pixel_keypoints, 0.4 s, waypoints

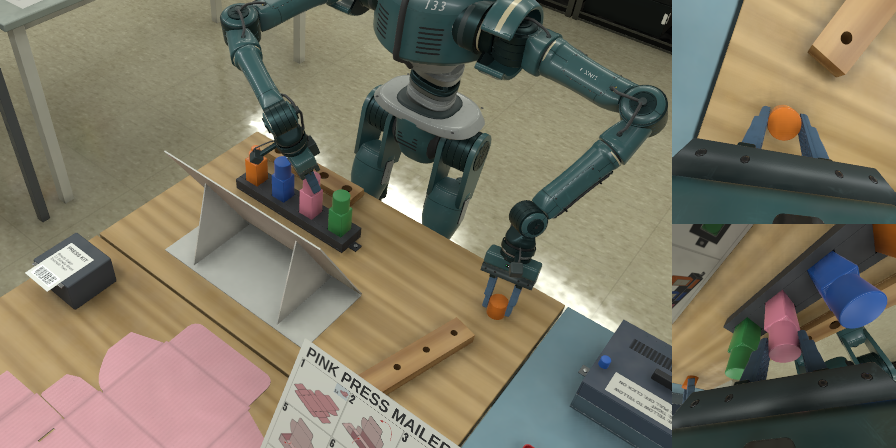R -57 -98 1634, 27 58 77, -44 -64 63, 39. L 345 173 1522, -19 88 44, -87 -36 34, 39. Base. Camera 2050, 4 -71 -70

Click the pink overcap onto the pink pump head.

R457381499479442501470424497 L677548500649612499671627501 B500500500
